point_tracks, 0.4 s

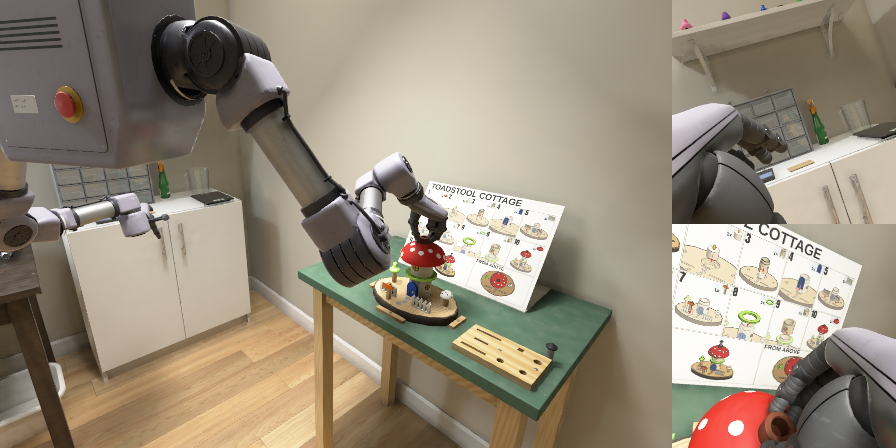R 236 35 947, 1 88 47, 98 -11 18, 18, tips 15 27 124, 22 61 125, 5 59 125, -12 43 56, -28 41 51. L -661 -5 1297, -8 43 90, 50 79 -34, 96, tips 15 12 123, 26 -105 124, 5 -106 125, -16 -106 122, -40 -102 103. Base. Camera 528, 1 -95 -33
0: (429.6, 194.3, 0.891)
1: (417.7, 237.0, 0.943)
2: (431.2, 235.4, 0.950)
3: (0.015, 0.027, 0.124)
4: (0.022, 0.061, 0.125)
5: (0.005, 0.059, 0.125)
6: (-0.012, 0.043, 0.056)
7: (-0.028, 0.041, 0.051)
10: (138.2, 205.8, 1.189)
11: (157.4, 234.6, 1.277)
12: (146.8, 209.1, 1.316)
13: (0.015, 0.012, 0.123)
14: (0.026, -0.105, 0.124)
15: (0.005, -0.106, 0.125)
16: (-0.016, -0.106, 0.122)
17: (-0.040, -0.102, 0.103)
base: (0.000, 0.000, 0.000)

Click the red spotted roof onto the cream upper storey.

0: (429.8, 192.2, 0.889)
1: (420.7, 234.8, 0.943)
2: (428.8, 233.8, 0.947)
3: (0.017, 0.047, 0.118)
4: (0.021, 0.051, 0.121)
5: (0.005, 0.049, 0.121)
10: (138.2, 205.8, 1.189)
11: (157.4, 234.5, 1.277)
12: (146.8, 209.1, 1.316)
